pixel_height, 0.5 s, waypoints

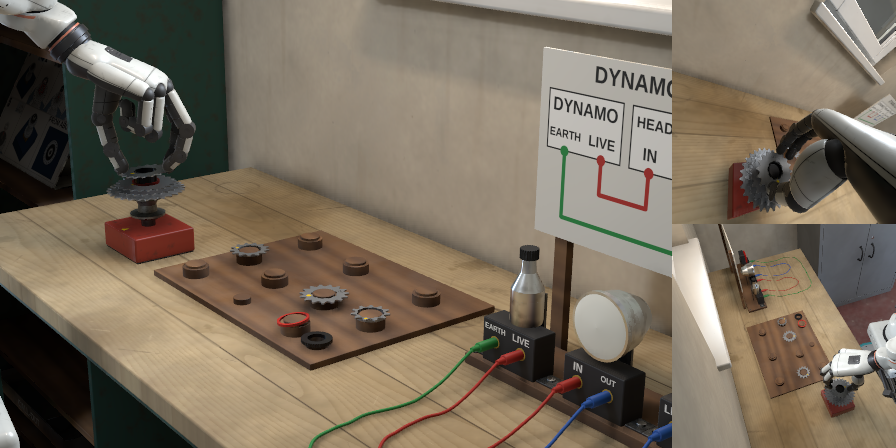R -292 436 1644, 8 100 0, 100 -8 1, 51, tips 22 29 177, 33 100 178, 8 102 178, -14 60 80, -31 59 73. Camera 581, 0 31 95, 100 1 0

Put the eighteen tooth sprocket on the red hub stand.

R146160143500501510486t501517497i499494498m500493497r500500500l501500500
